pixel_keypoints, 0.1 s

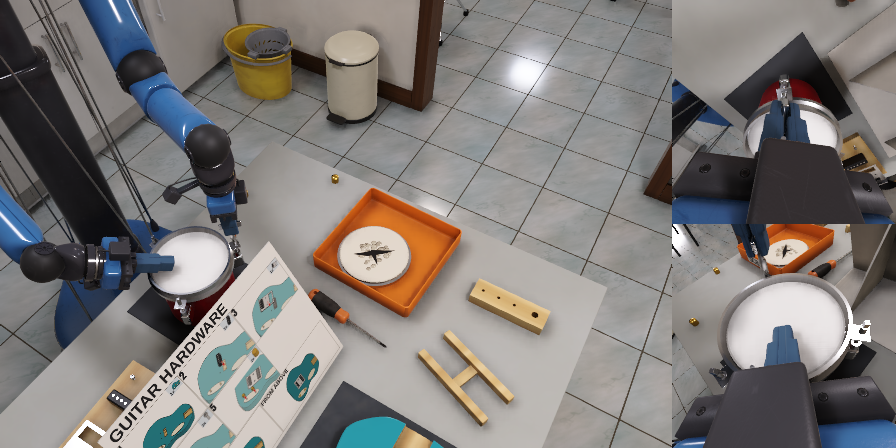R -339 79 1165, 87 4 48, 30 74 -61, 0. L -213 5 1171, 3 62 78, 15 77 -62, 8. Base. Camera 1100, -3 -63 -78

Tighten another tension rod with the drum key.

R269558504331552507333567504 L384443501398508503392498498 B500500500
